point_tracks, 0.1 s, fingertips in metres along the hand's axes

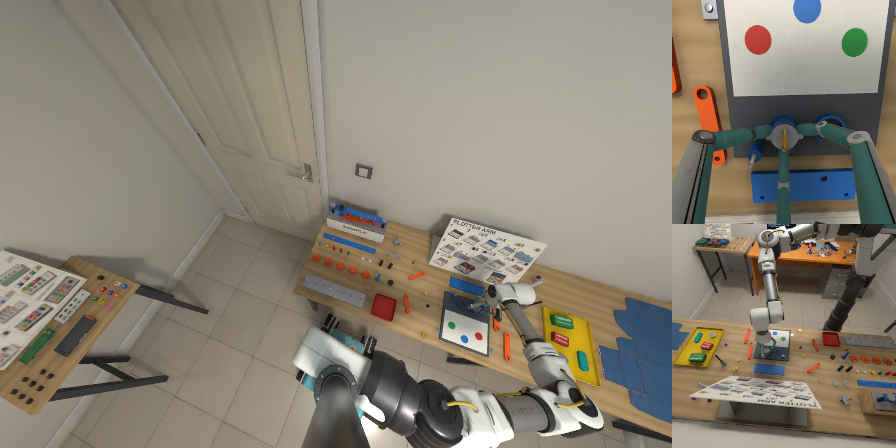R 688 405 1100, -1 49 87, -63 -68 38, 34, tips 0 -23 199, 21 12 199, -20 11 199. Base. Camera 1994, -1 -50 -87
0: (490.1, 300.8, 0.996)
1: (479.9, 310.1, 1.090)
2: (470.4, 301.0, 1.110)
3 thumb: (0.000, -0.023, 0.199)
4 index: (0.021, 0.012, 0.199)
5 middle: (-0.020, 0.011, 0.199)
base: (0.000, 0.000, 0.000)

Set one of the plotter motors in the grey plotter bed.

0: (490.0, 301.0, 0.996)
1: (479.8, 310.3, 1.090)
2: (470.3, 301.2, 1.111)
3 thumb: (0.000, -0.024, 0.199)
4 index: (0.022, 0.012, 0.199)
5 middle: (-0.020, 0.012, 0.199)
